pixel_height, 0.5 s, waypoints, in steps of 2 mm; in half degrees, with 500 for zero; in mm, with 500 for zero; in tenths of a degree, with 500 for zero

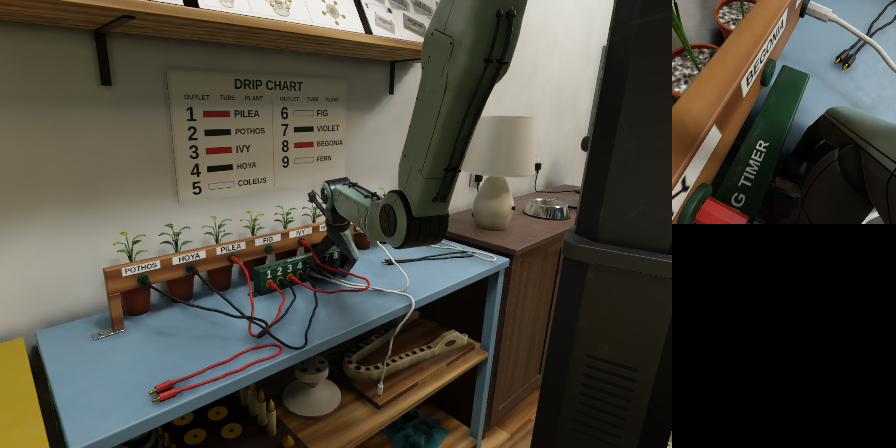R -34 462 1088, -52 85 -4, 70 46 54, 13, tips 23 33 128, 23 78 130, 8 52 89, -13 48 80. Base. Camera 1263, 0 28 96, 100 -1 0

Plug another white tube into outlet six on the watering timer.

R322274400508503501498t499502500i500500500m500500500r500500500 B500500500
